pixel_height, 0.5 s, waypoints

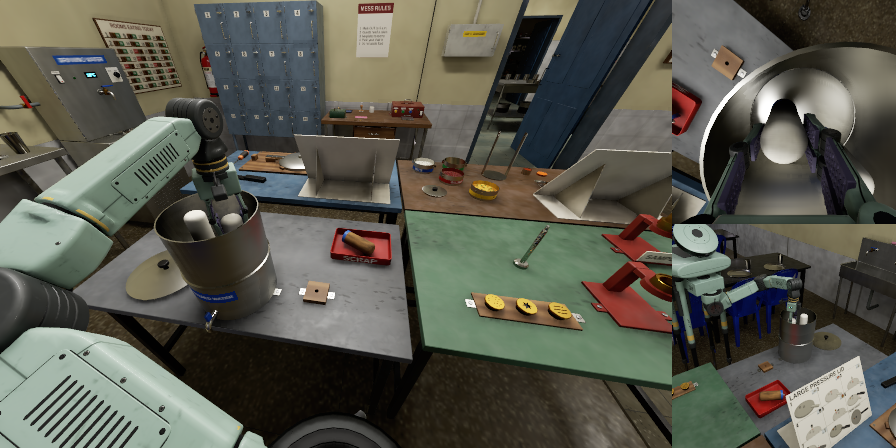R -260 343 447, 0 100 0, -89 0 -45, 48. Base. Camera 608, 0 61 79, 100 0 0

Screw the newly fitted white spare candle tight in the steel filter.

R232223265500505500513 B500500500
